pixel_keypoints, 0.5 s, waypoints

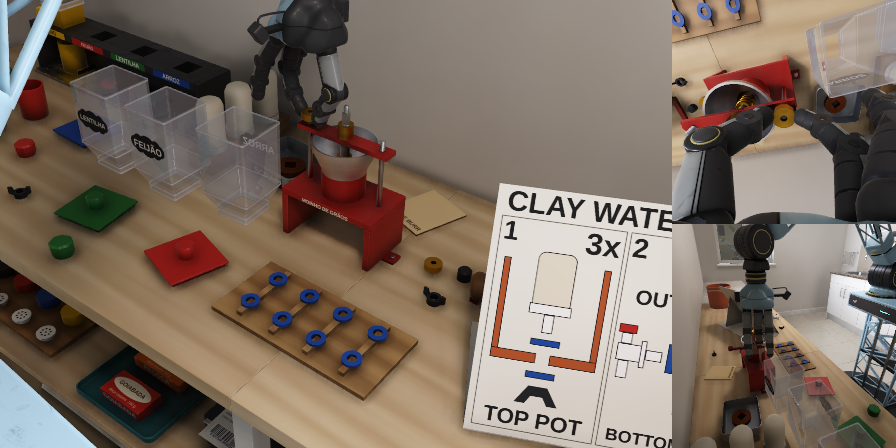R -40 -177 1100, -3 81 59, -62 -48 62, 22, tips 0 -24 175, 30 95 176, 0 21 178, -30 95 176. Camera 728, 2 -80 -59

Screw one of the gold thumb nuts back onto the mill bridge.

R473211500473331502474318498t500510497i500500500m500483494r500500500
